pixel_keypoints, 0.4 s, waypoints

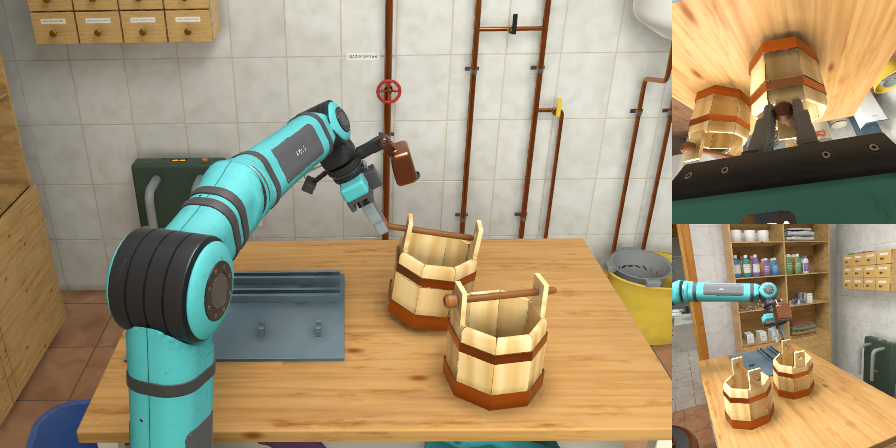R 86 0 1371, 50 77 41, -1 -47 88, 22. Camera 829, -2 -89 -46

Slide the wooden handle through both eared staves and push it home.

R498444511534516512534510499
